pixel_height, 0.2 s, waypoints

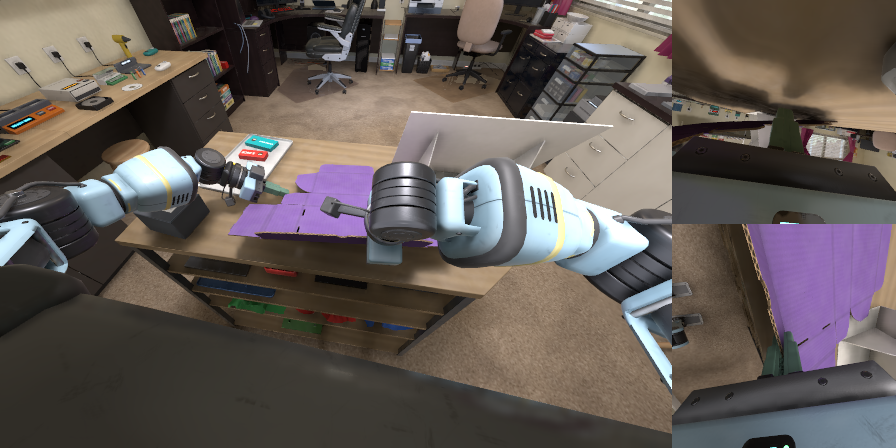R 76 368 256, 1 92 40, 6 -40 91, 3. L -158 471 506, 82 56 13, -15 0 99, 0. Base. Head 12 51. Camera 502, 0 78 63, 100 0 0

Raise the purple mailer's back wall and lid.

R374241131500500500498 L301193024501522482500 B500500500
